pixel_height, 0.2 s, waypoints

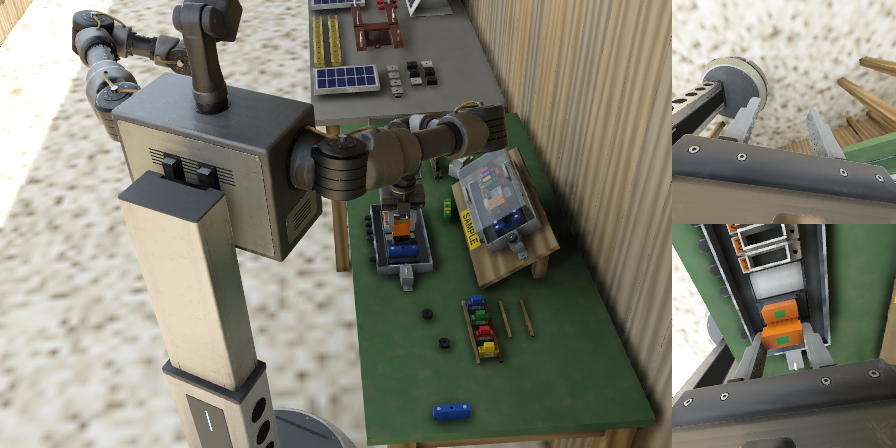R 109 1226 1431, 0 100 0, 100 0 5, 44. L -425 1104 1642, 0 100 0, 57 0 82, 59. Base. Camera 1329, -3 65 76, 100 5 0

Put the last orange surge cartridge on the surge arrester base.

R401231085500500500490 L204150227500500500500 B500500500
